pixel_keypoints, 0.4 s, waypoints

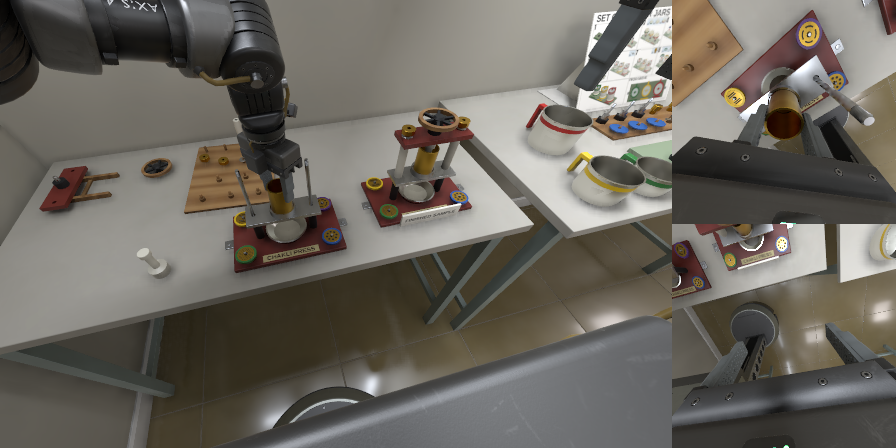R 339 -174 305, 0 63 78, 97 -19 15, 110. L -118 -70 554, 0 63 78, 81 46 -37, 46. Base. Camera 537, 0 -63 -78

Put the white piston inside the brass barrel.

R892091502 L431370498456459492429436502 B500500500
